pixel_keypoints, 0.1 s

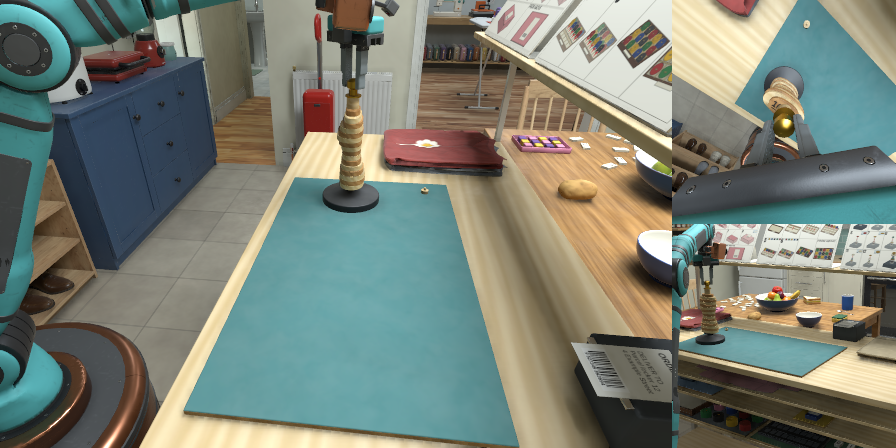R 36 -294 829, 0 85 52, 69 38 -62, 27. Camera 461, 0 -86 -52

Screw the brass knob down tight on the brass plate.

R518189499505283505528290493
